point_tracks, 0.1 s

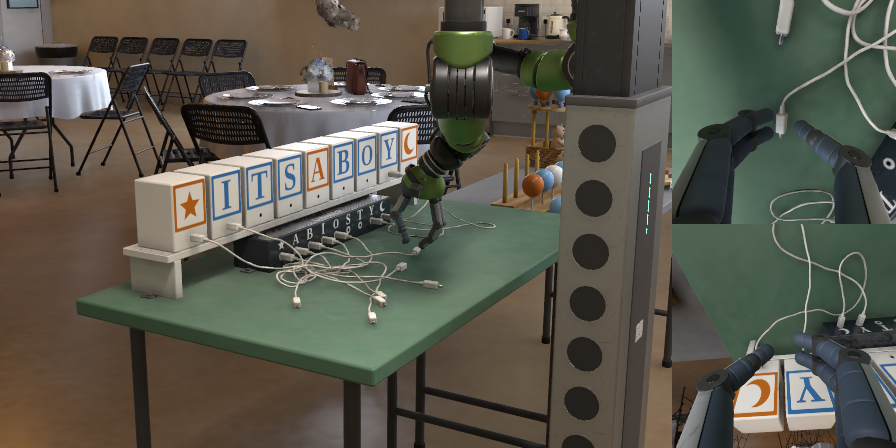R 260 -198 2226, -21 91 36, -53 20 -82, 22, tips 0 -20 145, 12 19 146, -12 19 146. L 164 29 1943, -12 96 24, -92 -20 35, 22, tips 0 20 145, 12 -19 147, -12 -18 146. Base. Camera 1328, -1 -97 -24
0: (458.7, 90.1, 2.183)
1: (449.2, 137.8, 2.243)
2: (441.5, 140.0, 2.209)
3: (0.000, -0.020, 0.145)
4: (0.012, 0.019, 0.146)
5: (-0.012, 0.019, 0.146)
10: (422.7, 180.4, 1.914)
11: (405.0, 235.2, 1.950)
12: (424.1, 239.3, 1.935)
13: (0.000, 0.020, 0.145)
14: (0.012, -0.019, 0.147)
15: (-0.012, -0.018, 0.146)
base: (0.000, 0.000, 0.000)

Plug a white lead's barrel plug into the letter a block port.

0: (458.6, 90.2, 2.183)
1: (449.2, 137.9, 2.244)
2: (441.4, 140.1, 2.210)
4: (0.012, 0.019, 0.147)
10: (422.1, 188.4, 1.916)
11: (404.4, 243.0, 1.951)
12: (423.3, 247.2, 1.937)
15: (-0.012, -0.019, 0.147)
